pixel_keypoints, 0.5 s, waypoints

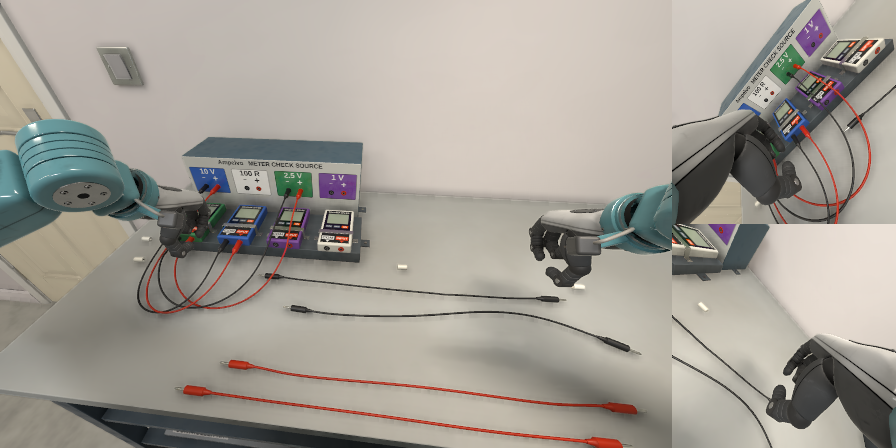R 331 71 410, 9 79 60, 11 -61 79, 10, tips 18 29 106, 18 65 107, 7 44 74. L -250 36 456, -9 78 61, -10 61 -79, 9, tips 18 -29 107, 18 -64 108, 7 -43 74. Base. Head 6 38. Camera 421, 0 -79 -61

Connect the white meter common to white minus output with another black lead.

R742471497711578493700554502t500500500i500500500m500500500 L339440501353539496364520505t500500500i500500500m500500500 B457383499
